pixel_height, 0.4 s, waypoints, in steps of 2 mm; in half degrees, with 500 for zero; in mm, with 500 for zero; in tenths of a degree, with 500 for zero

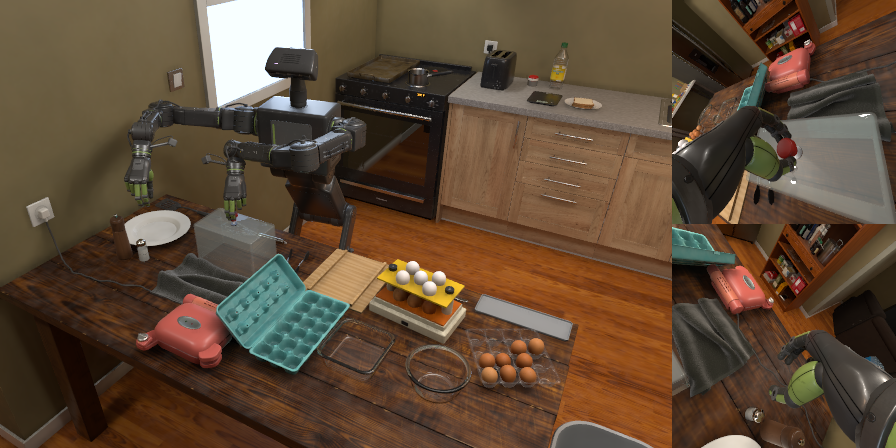R -627 857 1571, 0 100 0, -2 0 -100, 42, tips 15 18 125, 24 75 126, 7 75 126, -10 41 66, -22 40 59. L -358 939 1616, 0 100 0, -4 0 100, 26, tips 14 -26 124, 23 -67 125, 7 -68 124, -10 -43 56, -22 -41 51. Base. Camera 1910, 0 52 86, 100 -1 0

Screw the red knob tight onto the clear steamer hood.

R147198526500500500500t500500500r500500499l500500500 L232214484500500500485t502484496i499507498m499508497r500500500l500500500 B500500500
